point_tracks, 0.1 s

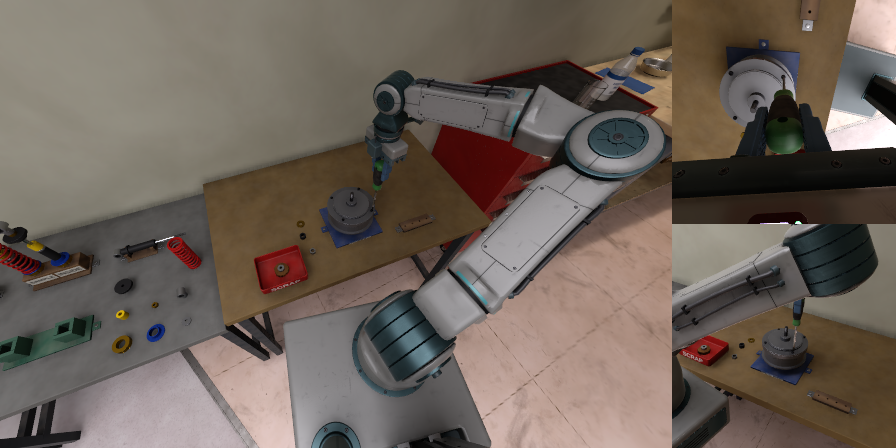R 124 -145 729, 1 56 83, 52 70 -48, 31. Base. Head -12 55. Camera 797, 0 -57 -82
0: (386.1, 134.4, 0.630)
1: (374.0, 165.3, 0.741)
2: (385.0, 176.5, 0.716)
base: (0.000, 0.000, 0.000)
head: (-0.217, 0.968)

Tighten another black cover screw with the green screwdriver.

0: (386.6, 135.4, 0.631)
1: (372.4, 168.7, 0.736)
2: (386.2, 173.9, 0.725)
head: (-0.216, 0.968)
